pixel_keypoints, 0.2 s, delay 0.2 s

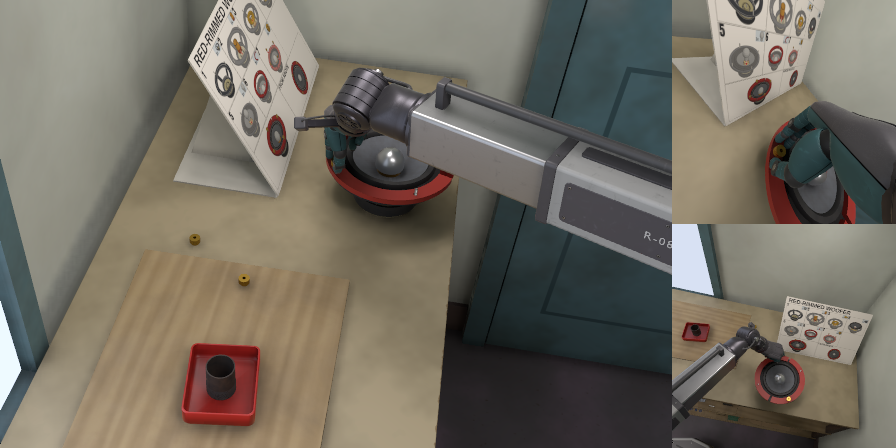R 0 -110 1468, -5 72 69, -12 -69 71, 23, tips 15 28 122, 24 66 123, 6 67 122, -9 31 78, -18 33 70. Base. Camera 1059, 7 -72 -70

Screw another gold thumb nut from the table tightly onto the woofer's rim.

R504312500511407505490393495t500500500i500501500m500500500r499500500l500500501 B500500500
